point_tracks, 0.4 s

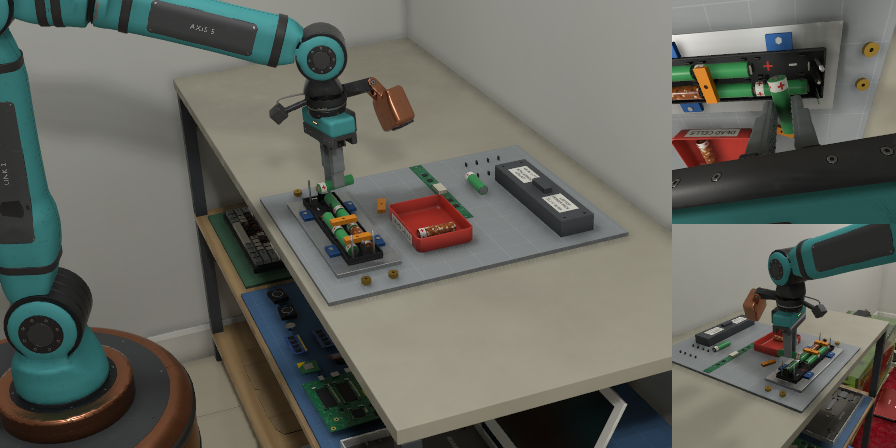R -2 -80 1931, 10 90 42, -46 -33 83, 17. Camera 898, -7 -88 -46
0: (326.4, 110.8, 1.880)
1: (338.5, 179.8, 1.915)
2: (328.7, 173.4, 1.946)

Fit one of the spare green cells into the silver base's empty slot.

0: (302.1, 118.0, 1.864)
1: (323.6, 181.8, 1.914)
2: (305.0, 183.5, 1.920)
